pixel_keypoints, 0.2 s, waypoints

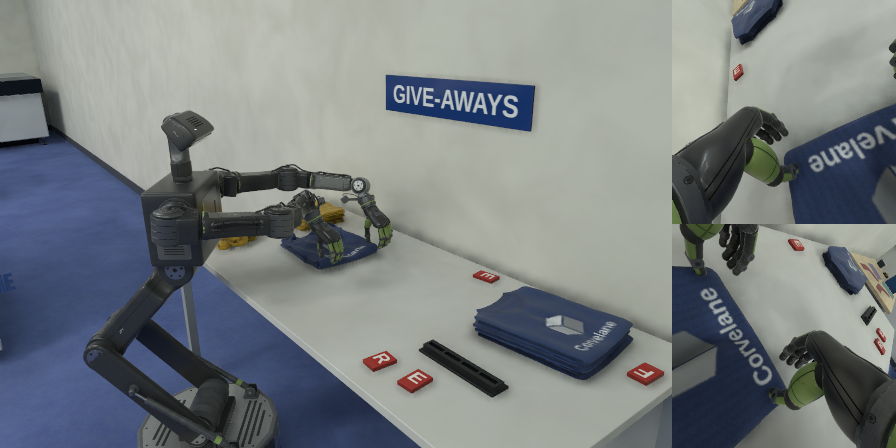R -25 117 1988, -6 92 39, 89 23 -40, 46, tips 15 16 124, 21 77 125, 4 77 126, -13 79 122, -28 80 109. L 147 70 2096, -4 92 39, -68 -31 66, 46, tips 15 -16 124, 21 -77 125, 4 -78 125, -13 -78 122, -28 -80 109. Base. Camera 828, -3 -94 -34

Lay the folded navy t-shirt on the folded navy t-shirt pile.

R494507502485549501499555503t500500500i500500500m500501500r500501500l500500500 L539488502532528500543535504t500500500i500500500m500500500r500500500l500500500 B500500500
